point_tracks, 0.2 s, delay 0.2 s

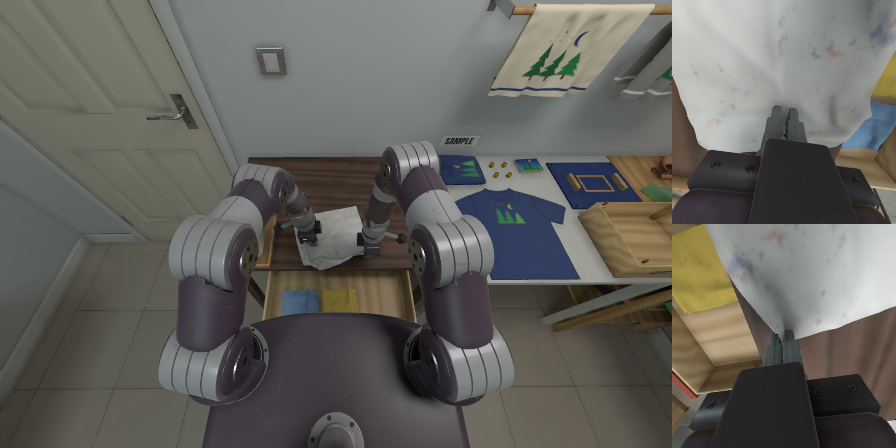R 112 101 918, 0 55 84, 1 -84 55, 5. L -82 63 954, 14 52 84, 0 85 -53, 9. Base. Head 0 57. Camera 1633, 0 -54 -84
0: (371.4, 234.6, 0.818)
1: (367.6, 255.5, 0.911)
2: (367.2, 249.0, 0.925)
10: (304.4, 223.1, 0.853)
11: (312.2, 244.1, 0.946)
12: (312.5, 236.9, 0.962)
base: (0.000, 0.000, 0.000)
head: (0.002, 1.001)

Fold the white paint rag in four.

0: (371.5, 234.5, 0.818)
1: (367.6, 254.8, 0.913)
2: (367.3, 249.6, 0.924)
10: (302.3, 232.2, 0.837)
11: (310.3, 252.9, 0.930)
12: (310.8, 245.4, 0.945)
